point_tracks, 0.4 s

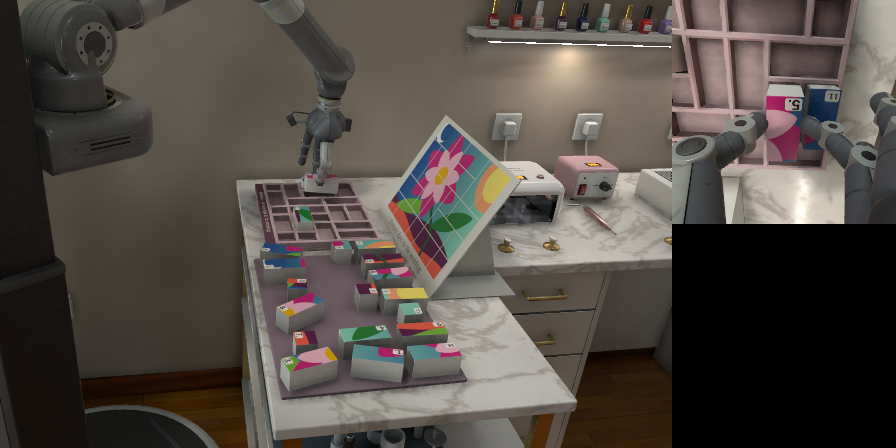R -45 -134 1690, -15 89 43, -19 -45 87, 33, tips 0 -29 175, 30 96 176, 0 27 178, -30 95 176. Base. Camera 717, 6 -89 -44
0: (324.3, 128.1, 1.639)
1: (319.6, 175.7, 1.667)
2: (316.3, 168.0, 1.713)
3: (0.000, -0.029, 0.175)
4: (0.030, 0.096, 0.176)
5: (0.000, 0.027, 0.178)
6: (-0.030, 0.095, 0.176)
base: (0.000, 0.000, 0.000)

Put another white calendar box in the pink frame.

0: (323.9, 131.8, 1.642)
1: (318.9, 178.1, 1.678)
2: (316.5, 172.4, 1.711)
3: (0.000, -0.022, 0.174)
5: (0.000, 0.014, 0.174)
